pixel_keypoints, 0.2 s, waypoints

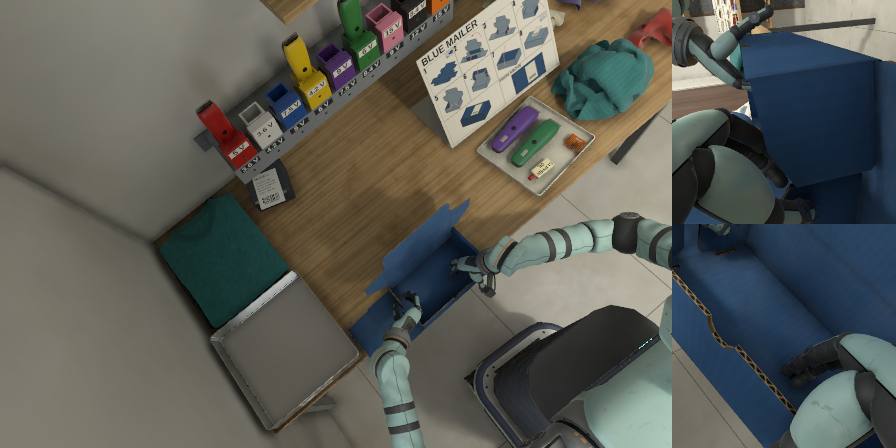R 345 150 1218, 23 63 75, -72 -41 56, 75, tips 12 -5 105, 18 84 105, 4 82 105. L 171 202 1206, -19 -40 89, -79 60 10, 21, tips 13 -23 105, 17 -56 106, 4 -56 105. Base. Camera 1268, -19 -34 -92

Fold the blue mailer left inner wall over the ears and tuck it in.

R628545509648599503613572509t500499500i500500500m497510500 L579645460558622469572603470t500502500i500499500m500498500 B500500500
